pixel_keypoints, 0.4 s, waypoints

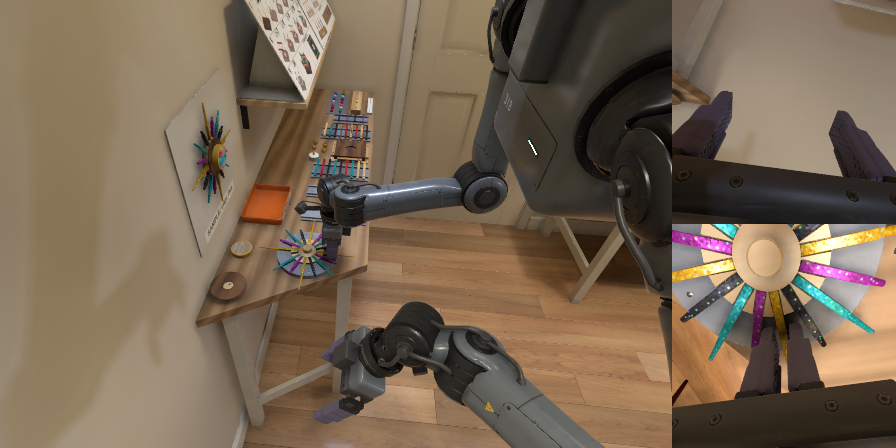R -9 76 1067, -3 75 67, 11 -66 74, 13. L -14 269 657, -58 57 58, -9 66 -75, 94. Base. Camera 794, 3 -75 -67

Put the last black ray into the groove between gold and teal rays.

R501462512500521509499505514 L536698500 B500500500
